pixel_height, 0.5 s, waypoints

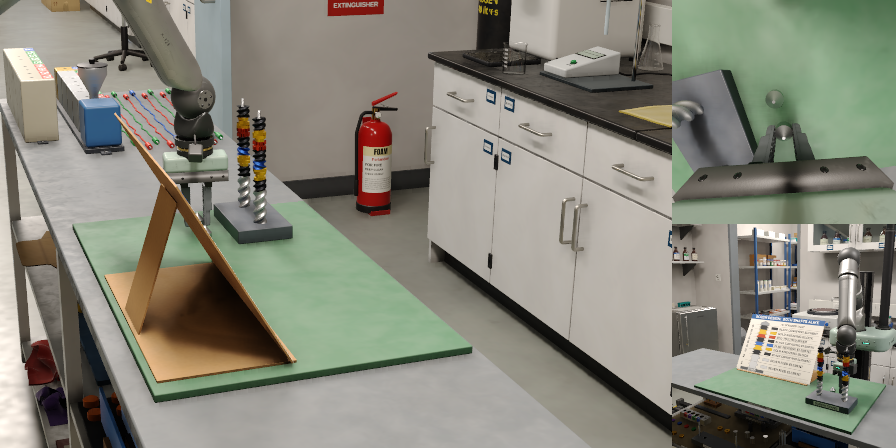R -241 624 1887, 0 100 0, -97 0 -23, 23. Base. Camera 661, 0 32 95, 100 -1 0

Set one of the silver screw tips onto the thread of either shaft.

R202142173499438500477 B500500500
